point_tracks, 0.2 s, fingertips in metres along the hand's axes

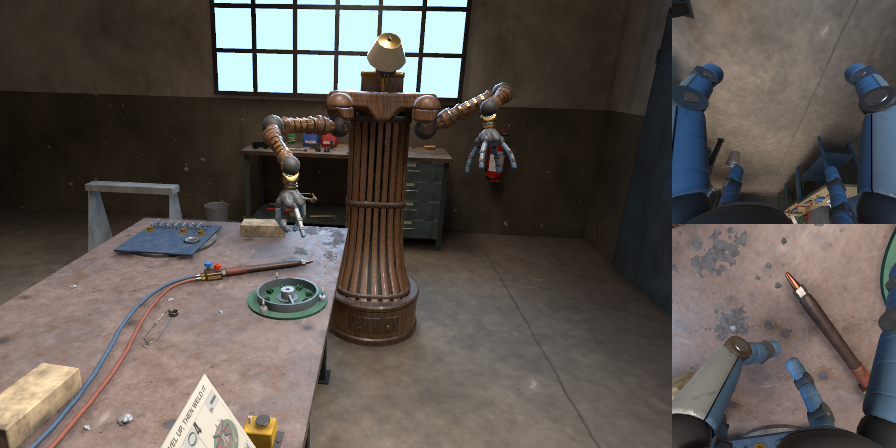R -201 19 2071, -2 95 31, -90 12 -43, 16, tips 0 -18 179, 146 0 158, 0 18 179, -146 0 158. L 727 -265 2198, 1 100 -1, 62 0 78, 195, tips 0 110 179, 110 0 179, 0 -110 179, -110 0 179. Base. Camera 1571, 3 -95 -31
0: (289.6, 201.3, 2.034)
1: (293.5, 226.9, 2.079)
2: (285.9, 227.9, 2.063)
3 thumb: (0.000, -0.018, 0.179)
4 index: (0.146, 0.000, 0.158)
5 middle: (0.000, 0.018, 0.179)
6 ring: (-0.146, 0.000, 0.158)
10: (488.7, 141.3, 2.200)
11: (497.1, 168.9, 2.283)
12: (480.6, 164.4, 2.114)
13 thumb: (0.000, 0.110, 0.179)
14 index: (0.110, 0.000, 0.179)
15 middle: (0.000, -0.110, 0.179)
16 ring: (-0.110, 0.000, 0.179)
base: (0.000, 0.000, 0.000)

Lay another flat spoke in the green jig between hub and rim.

0: (289.8, 201.5, 2.033)
1: (293.8, 227.1, 2.078)
2: (286.0, 228.1, 2.062)
5 middle: (0.000, 0.018, 0.178)
10: (489.1, 141.6, 2.199)
11: (497.4, 169.2, 2.281)
12: (481.0, 164.7, 2.112)
base: (-0.011, -0.055, 0.019)
